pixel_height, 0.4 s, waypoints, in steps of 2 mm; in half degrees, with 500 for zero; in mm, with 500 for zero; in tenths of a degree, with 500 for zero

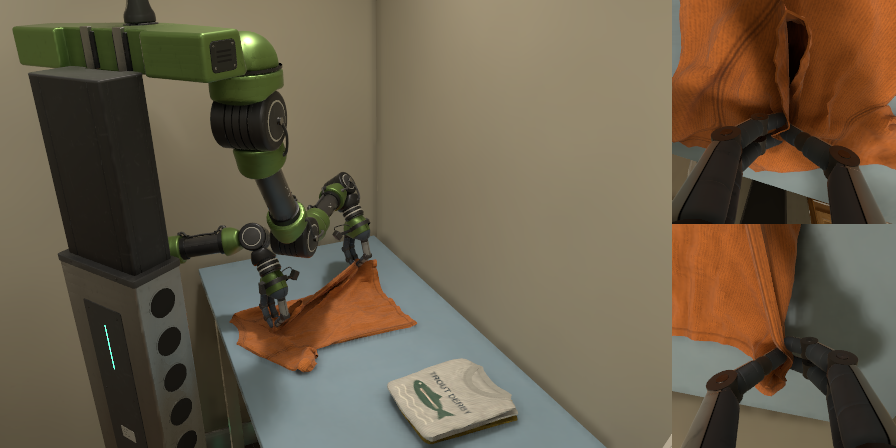R 39 813 1589, 0 100 0, -67 0 74, 0, tips 0 -5 141, 12 7 145, -12 8 144. L -185 853 1335, 0 100 0, 65 0 -76, 0, tips 0 4 141, 12 -6 144, -12 -7 145. Base. Camera 1693, -1 39 92, 100 3 0

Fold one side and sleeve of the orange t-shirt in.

R356262439500499500500t500516490i500484492m500484492 L276321420500500500500t500483491i500516492m500517492 B500500500
